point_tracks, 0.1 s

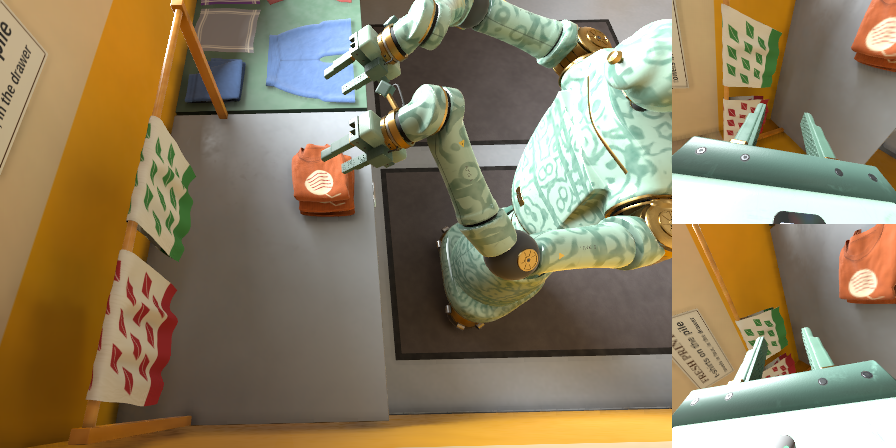R 6 -307 821, -77 29 58, 64 31 70, 49. L 3 -122 741, -76 29 59, 65 29 70, 50. Base. Camera 1896, -1 -41 -91
0: (384.7, 49.0, 0.752)
1: (327.1, 70.2, 0.797)
2: (347.6, 88.5, 0.845)
10: (388.8, 133.6, 0.670)
11: (348.0, 167.1, 0.765)
12: (324.5, 152.3, 0.716)
base: (0.000, 0.000, 0.000)

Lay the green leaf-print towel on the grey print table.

0: (384.5, 49.3, 0.752)
1: (326.9, 70.5, 0.797)
2: (347.4, 88.8, 0.845)
10: (388.6, 134.0, 0.670)
11: (347.8, 167.4, 0.765)
12: (324.3, 152.6, 0.716)
base: (0.017, 0.003, 0.000)
